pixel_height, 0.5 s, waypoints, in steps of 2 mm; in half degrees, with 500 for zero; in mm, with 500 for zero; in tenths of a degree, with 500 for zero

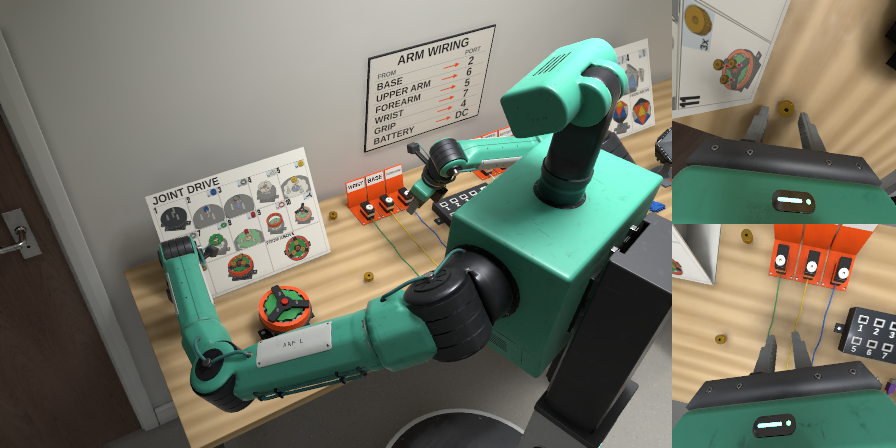R 213 1051 1175, -26 94 22, 64 0 77, 23. L -339 1157 900, 0 100 0, 70 0 -71, 44. Base. Camera 1996, 0 69 72, 100 -1 0

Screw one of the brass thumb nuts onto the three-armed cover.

R414205473500500500500 L195317411500500500500 B500500500
